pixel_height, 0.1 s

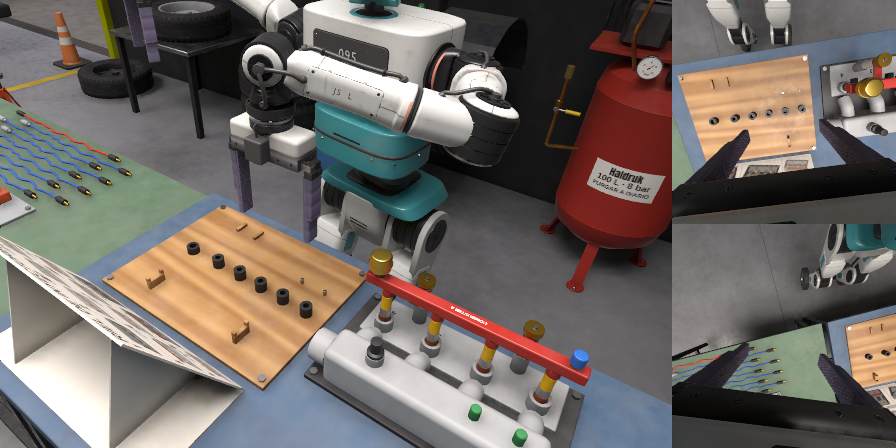R -442 343 1142, 0 100 0, 54 0 -84, 128. L -82 457 629, 0 100 0, 83 0 -57, 128. Base. Camera 651, 2 60 80, 100 -4 0

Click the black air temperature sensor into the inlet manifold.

done
